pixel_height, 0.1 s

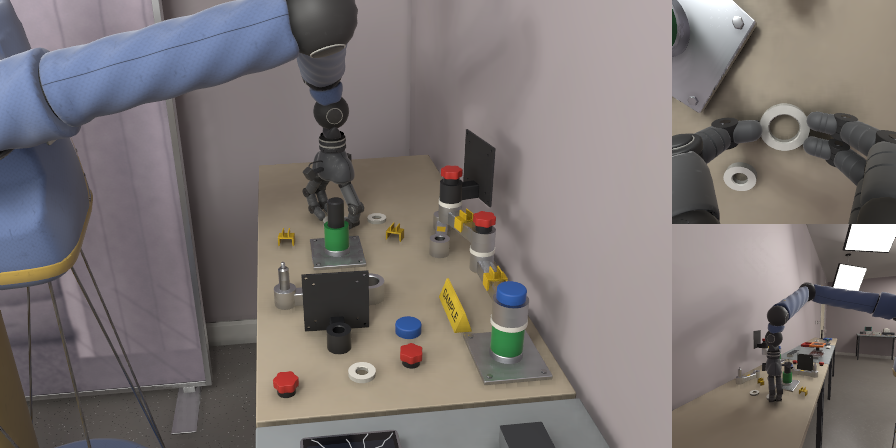R -24 704 1461, 0 100 1, -66 -1 75, 46, tips 0 -35 160, 15 34 161, -15 33 160. Base. Camera 712, -1 44 90, 100 3 0

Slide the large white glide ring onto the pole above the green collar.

R335219009500500500485t500504498i500496499m500495499 B500500500
